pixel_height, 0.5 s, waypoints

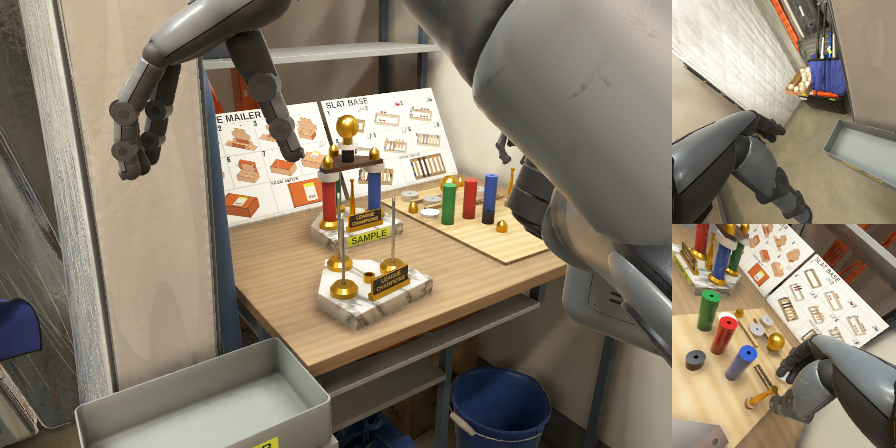R 455 368 1316, 0 100 0, -81 0 59, 27, tips 17 25 123, 26 69 125, 6 69 124, -13 41 66. L -98 101 412, 1 100 1, 100 -1 6, 96, tips 17 13 122, 29 -106 123, 6 -107 125, -18 -107 121. Base. Camera 509, -1 38 93, 100 3 0

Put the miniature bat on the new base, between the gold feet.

R511183071502500500499t500500500i500500500m500499499r500500500 L217149408
